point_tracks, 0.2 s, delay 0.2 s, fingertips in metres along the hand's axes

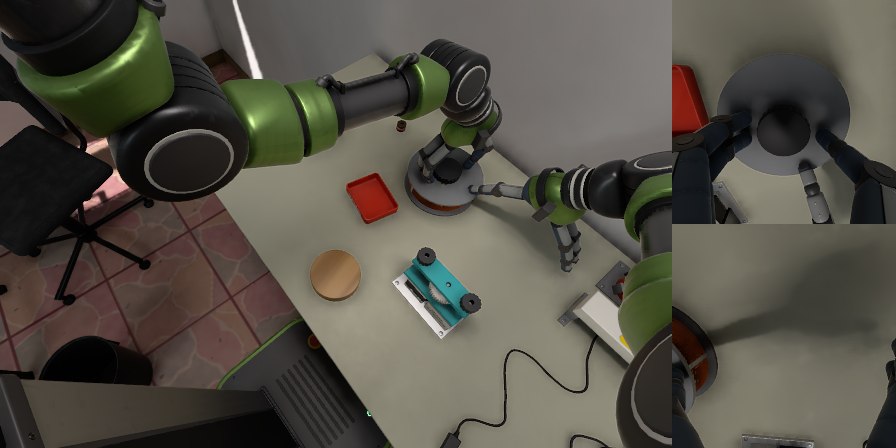R 336 7 620, -3 42 91, 71 65 -28, 126, tips 0 -103 127, 12 102 129, -12 101 129. L 218 -109 644, 0 46 89, 97 -23 12, 66, tips 0 42 145, 12 -41 147, -12 -41 147. Base. Camera 588, -1 -46 -89
0: (556.2, 194.6, 0.511)
1: (482.8, 201.9, 0.640)
2: (550.5, 253.1, 0.600)
3 thumb: (0.000, -0.103, 0.127)
4 index: (0.012, 0.102, 0.129)
5 middle: (-0.012, 0.101, 0.129)
10: (470.2, 121.4, 0.538)
11: (468.4, 161.8, 0.649)
12: (427.3, 171.3, 0.639)
13 thumb: (0.000, 0.042, 0.145)
14 index: (0.012, -0.041, 0.147)
15 middle: (-0.012, -0.041, 0.147)
base: (0.000, 0.000, 0.000)

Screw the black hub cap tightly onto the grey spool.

0: (550.7, 196.1, 0.518)
1: (480.9, 206.0, 0.649)
2: (549.7, 255.5, 0.602)
3 thumb: (0.000, -0.098, 0.130)
5 middle: (-0.012, 0.102, 0.129)
10: (469.0, 120.4, 0.540)
11: (464.3, 161.6, 0.651)
12: (429.3, 169.6, 0.642)
13 thumb: (0.000, 0.035, 0.145)
14 index: (0.012, -0.034, 0.147)
15 middle: (-0.012, -0.034, 0.147)
